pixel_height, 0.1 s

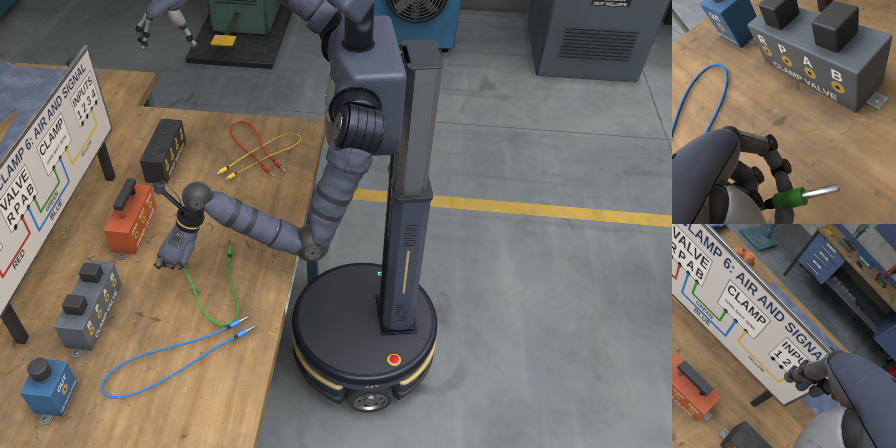R -403 838 1425, 0 100 0, -100 0 -8, 96, tips 15 -12 123, 21 106 124, 4 106 125, -13 107 122, -28 104 102. L -414 1282 1119, -11 95 30, 49 -21 84, 1, tips 17 -35 106, 24 -56 108, 6 -46 62, -10 -43 56, -22 -42 51. Base. Camera 1366, 0 72 70, 100 0 0

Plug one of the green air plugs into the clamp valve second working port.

R168043528 L167272071503475498499t504486493i498514491m500500501r500500500l501501501 B500500500
